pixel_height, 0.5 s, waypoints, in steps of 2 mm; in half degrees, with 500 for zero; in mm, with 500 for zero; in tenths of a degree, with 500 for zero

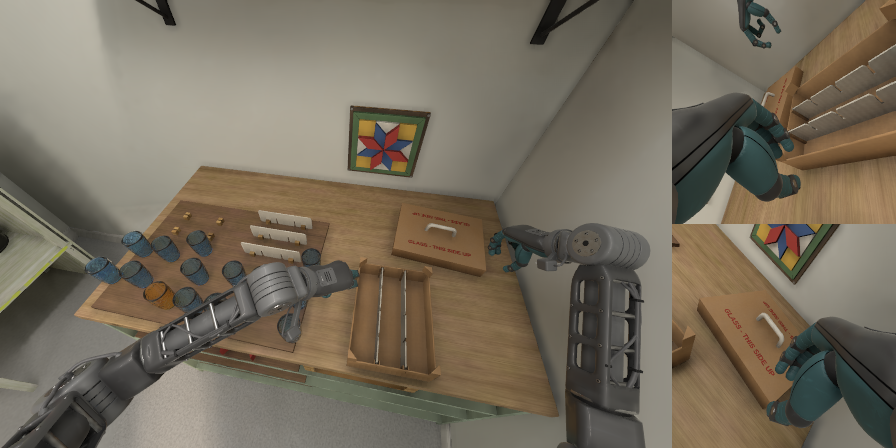R 413 539 340, 0 100 0, -17 0 99, 34, tips 15 22 124, 23 71 125, 6 71 125, -10 41 67. L 8 579 287, 8 93 36, -94 20 -29, 28, tips 15 -25 124, 24 -68 125, 6 -69 125, -10 -40 66. Base. Camera 1574, 0 76 64, 100 0 0

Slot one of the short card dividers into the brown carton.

R501258517500500500501t500500500i500500500m500500500r500500500 L300258498485437488501t500501500i500500500m500500500r500500500 B500500500
